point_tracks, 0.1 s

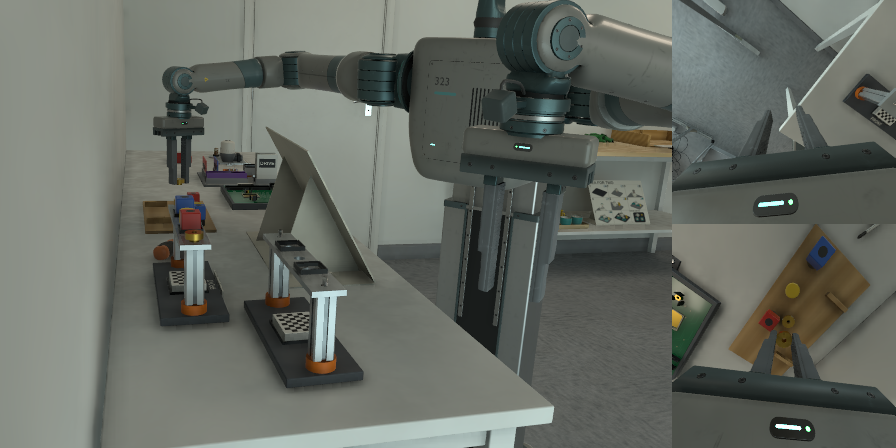R -420 -120 1775, -6 97 24, -68 13 -72, 27. L 192 65 725, -5 97 24, -87 -17 47, 44. Base. Camera 427, 5 -97 -24
0: (178.1, 133.2, 1.747)
1: (185.3, 177.5, 1.792)
2: (170.4, 179.0, 1.759)
10: (524.3, 174.2, 0.696)
11: (482.3, 276.6, 0.740)
12: (540.5, 288.9, 0.710)
base: (0.000, 0.000, 0.000)

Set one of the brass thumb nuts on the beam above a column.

0: (183.0, 125.8, 1.682)
1: (186.1, 172.3, 1.718)
2: (179.5, 173.0, 1.703)
10: (524.1, 174.5, 0.696)
11: (482.1, 276.8, 0.740)
12: (540.3, 289.2, 0.710)
